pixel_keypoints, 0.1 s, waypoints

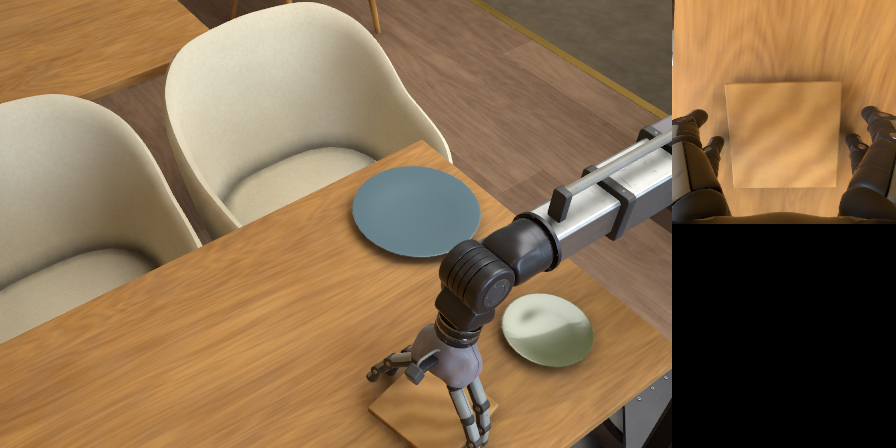R 130 264 1070, -18 81 56, -73 -49 48, 126, tips 19 -88 137, 18 89 137, -18 82 142, -18 -82 142. Camera 972, 0 -69 -72

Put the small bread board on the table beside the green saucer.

R614672485632811487553720485t500500500i500498502m500505496r500494496
